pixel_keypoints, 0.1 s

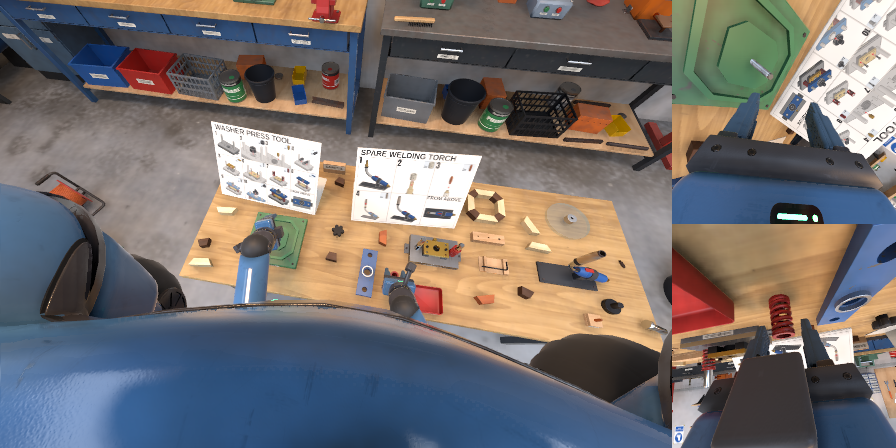R 208 177 885, 11 -23 97, -99 -16 7, 46. L -213 9 869, -2 -24 97, -19 -95 -24, 65. Base. Camera 923, 0 -44 -90

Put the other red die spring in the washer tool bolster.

R562598500560574502554571498 L430517500 B500500500
